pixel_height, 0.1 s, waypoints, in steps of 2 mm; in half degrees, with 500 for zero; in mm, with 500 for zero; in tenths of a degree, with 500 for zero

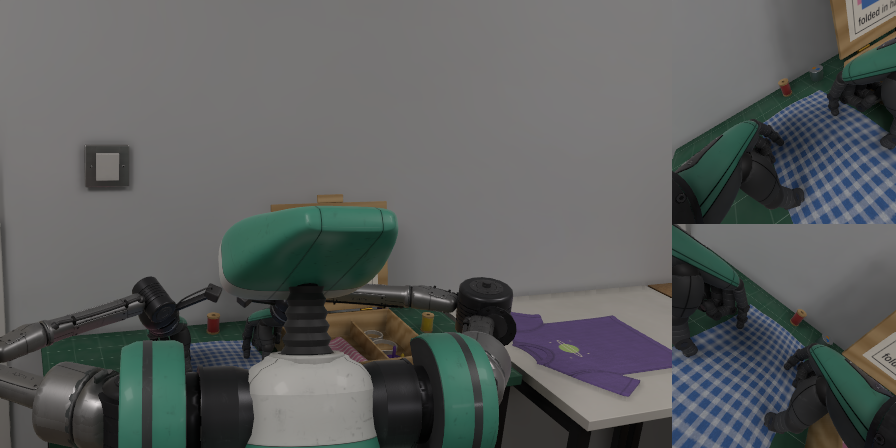R -108 708 1404, -11 99 -6, -48 0 88, 48, tips 15 4 124, 15 90 125, 6 44 74, -10 40 66, -22 39 59. L -234 708 1365, 27 96 6, 23 0 -97, 48, tips 16 -4 124, 15 -90 125, 6 -44 74, -10 -40 66, -21 -40 59. Base. Camera 1502, 2 28 96, 100 -8 0

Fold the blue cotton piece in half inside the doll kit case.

R254363394500500500483t500513500i500486500m500500499r500500500l500500500 L187368394499500500482t499487500i500514500m500500499r500500500l501500499 B500500500
